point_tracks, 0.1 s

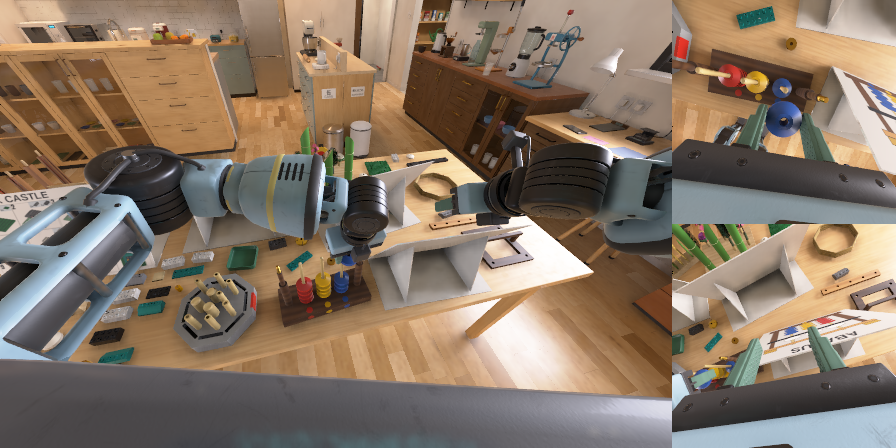R 252 -39 472, -6 4 100, 100 -6 7, 60. L 30 76 536, -8 50 86, 95 -22 22, 42. Base. Head 3 45. Camera 670, 0 -70 -71
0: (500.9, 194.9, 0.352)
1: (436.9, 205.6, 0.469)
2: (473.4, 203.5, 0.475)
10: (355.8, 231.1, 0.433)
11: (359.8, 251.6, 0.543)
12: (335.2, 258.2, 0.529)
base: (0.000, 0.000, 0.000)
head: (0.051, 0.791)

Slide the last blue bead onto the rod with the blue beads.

0: (500.8, 195.0, 0.353)
1: (436.9, 205.7, 0.470)
2: (473.3, 203.6, 0.475)
10: (351.8, 225.8, 0.444)
11: (354.5, 247.5, 0.553)
12: (334.3, 252.8, 0.542)
head: (0.052, 0.788)
